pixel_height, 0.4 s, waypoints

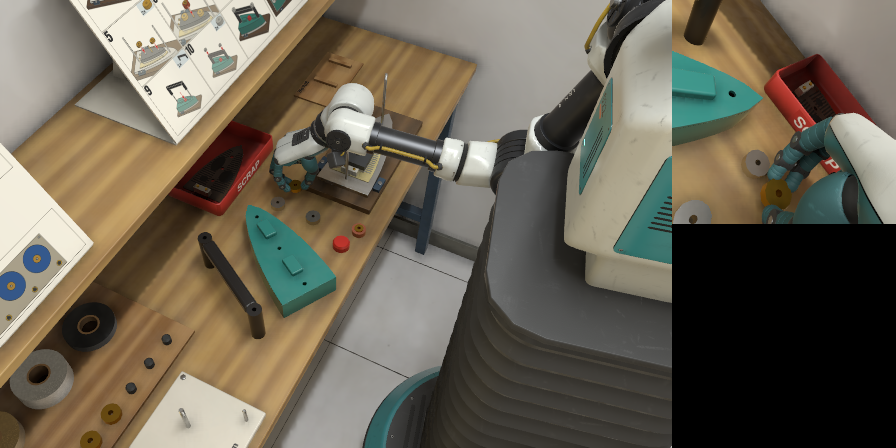R -72 980 857, 0 100 0, -100 0 8, 18, tips 15 31 124, 24 64 125, 5 64 125, -10 42 56, -22 41 51. Base. Camera 1035, 1 79 61, 100 -1 0

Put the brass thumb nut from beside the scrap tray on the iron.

R295182053500500500485t502516495i498492498m500492497r500500500l500500500 B495524482
